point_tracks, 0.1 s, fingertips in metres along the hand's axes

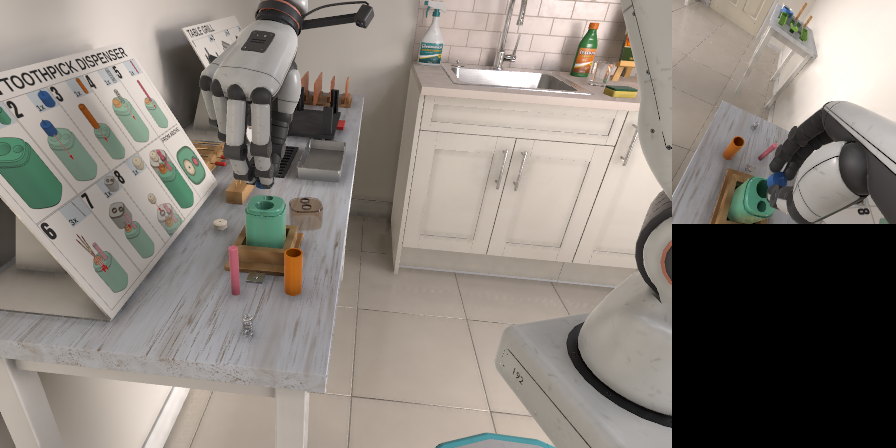R -100 -78 636, -8 89 45, -33 40 -85, 15, tips 21 48 177, 33 84 178, 9 86 178, -14 61 79, -31 60 72. Camera 1208, 6 -88 -48
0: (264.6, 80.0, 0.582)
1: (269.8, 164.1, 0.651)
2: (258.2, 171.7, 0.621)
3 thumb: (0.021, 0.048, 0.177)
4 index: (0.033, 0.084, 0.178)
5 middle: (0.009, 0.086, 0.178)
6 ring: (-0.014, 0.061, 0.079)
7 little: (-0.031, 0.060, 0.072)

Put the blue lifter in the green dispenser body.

0: (264.5, 87.9, 0.585)
1: (267.5, 171.9, 0.649)
2: (260.9, 176.6, 0.632)
3 thumb: (0.022, 0.057, 0.174)
4 index: (0.032, 0.079, 0.176)
5 middle: (0.009, 0.081, 0.176)
6 ring: (-0.014, 0.062, 0.079)
